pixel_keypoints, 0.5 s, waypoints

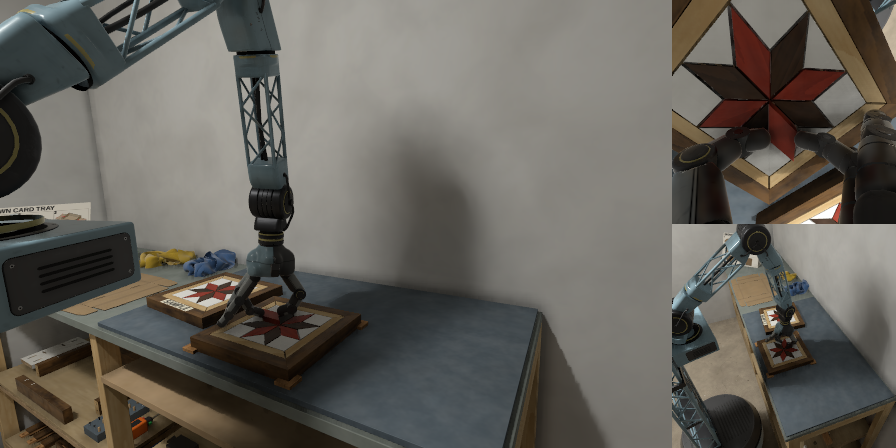R -160 220 918, -4 99 15, -97 -1 -22, 28, tips 0 -29 158, 30 110 169, 0 23 160, -30 100 174. Base. Camera 420, -4 -98 -17

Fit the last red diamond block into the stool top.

R434564501446635502423636500t500498500i500500500m500501500r500500500 B500500500
